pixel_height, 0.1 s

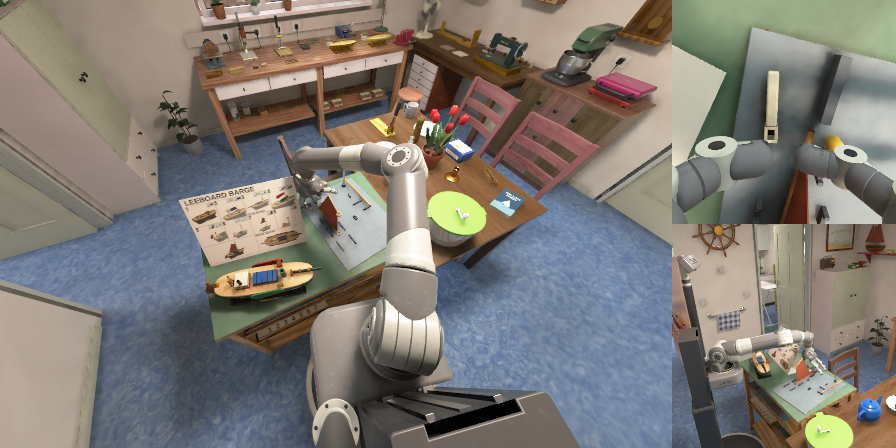R -113 819 696, 0 100 8, 72 -5 69, 15, tips 0 -20 158, 30 124 157, 0 18 160, -30 124 157. Camera 869, 0 82 58, 100 0 0

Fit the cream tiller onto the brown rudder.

R311204044500500500501t500500500i500500500m500501500r500499500
